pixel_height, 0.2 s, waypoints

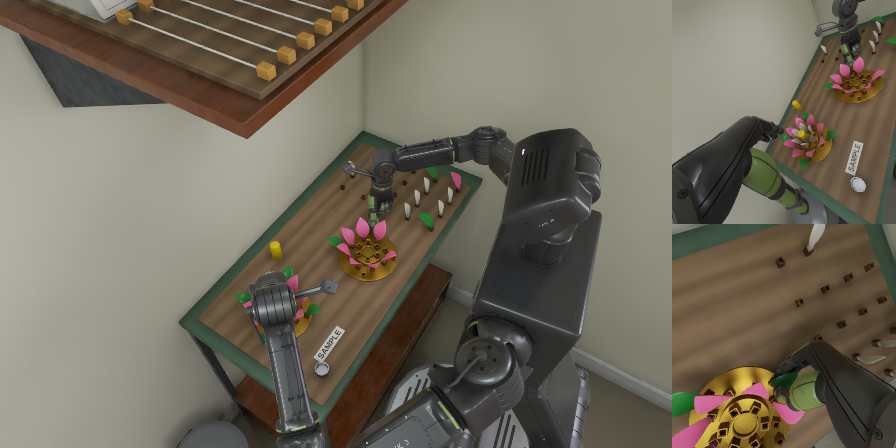R 67 1135 915, -12 77 -62, 12 64 76, 3, tips 15 37 124, 24 55 125, 6 55 125, -10 43 56, -22 41 51. L -151 882 487, 0 100 0, 31 0 -95, 96, tips 15 12 123, 21 -106 124, 4 -106 125, -13 -107 122, -28 -104 102. Base. Camera 1192, -3 78 63, 100 4 0

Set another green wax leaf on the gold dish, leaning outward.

R372221059500500500504t500497500i500503500m500503500r500500500l500500500 L282306311500499500500t500500500 B500500500
